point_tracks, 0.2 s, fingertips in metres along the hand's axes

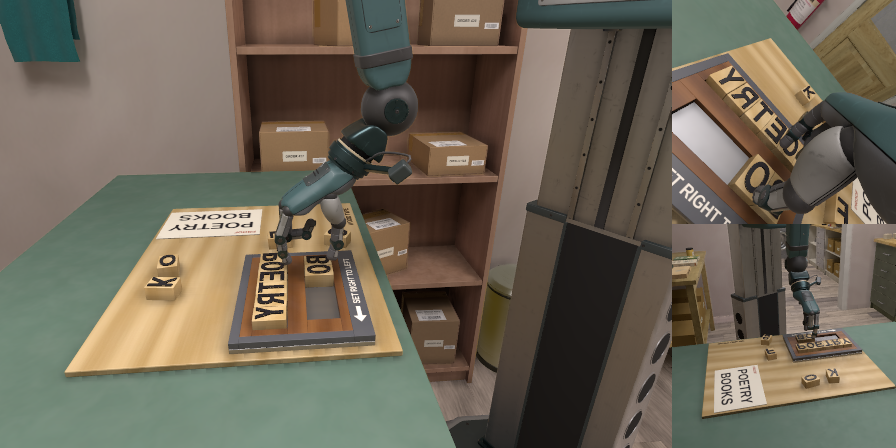R -39 44 647, -1 90 43, -98 7 -19, 33, tips 15 13 124, 15 80 126, 7 44 73. Base. Camera 359, 0 -92 -39
0: (307.2, 175.6, 0.596)
1: (326.1, 251.6, 0.652)
2: (290.2, 254.7, 0.642)
3 thumb: (0.015, 0.013, 0.124)
4 index: (0.015, 0.080, 0.126)
5 middle: (0.007, 0.044, 0.073)
base: (0.000, 0.000, 0.000)

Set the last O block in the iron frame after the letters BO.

0: (274.9, 167.0, 0.597)
1: (296.5, 243.3, 0.655)
2: (260.2, 246.0, 0.646)
3 thumb: (0.015, 0.014, 0.124)
5 middle: (0.007, 0.044, 0.074)
